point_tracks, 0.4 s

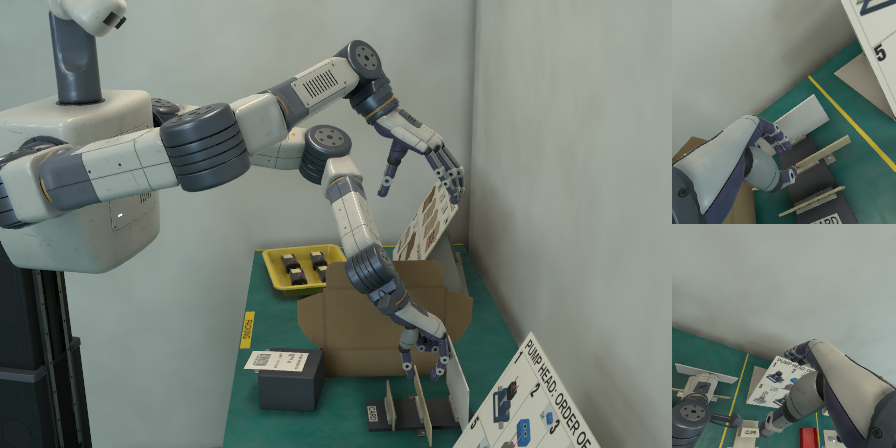R 133 -51 1354, 2 95 31, 97 6 -24, 96, tips 15 -12 123, 21 106 124, 4 106 125, -13 107 122, -28 104 102. L 159 271 1556, -3 95 31, -100 -1 -7, 26, tips 15 -27 124, 24 -68 125, 6 -67 125, -10 -40 66, -21 -39 60. Base. Camera 846, -2 -95 -31
0: (419.1, 116.7, 1.317)
1: (382.7, 189.1, 1.368)
2: (454.7, 192.7, 1.340)
3: (0.015, -0.012, 0.123)
4: (0.021, 0.106, 0.124)
5: (0.004, 0.106, 0.125)
6: (-0.013, 0.107, 0.122)
7: (-0.028, 0.104, 0.102)
10: (425.8, 310.1, 1.520)
11: (409.4, 370.2, 1.555)
12: (434.0, 370.1, 1.558)
13: (0.015, -0.027, 0.124)
14: (0.024, -0.068, 0.125)
15: (0.006, -0.067, 0.125)
16: (-0.010, -0.040, 0.066)
17: (-0.021, -0.039, 0.060)
base: (0.000, 0.000, 0.000)

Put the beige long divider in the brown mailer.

0: (419.2, 116.8, 1.317)
1: (382.8, 189.2, 1.368)
2: (454.7, 192.8, 1.340)
10: (423.4, 315.4, 1.520)
11: (410.0, 375.7, 1.556)
12: (434.6, 374.9, 1.557)
17: (-0.021, -0.039, 0.059)
base: (0.000, 0.000, 0.001)
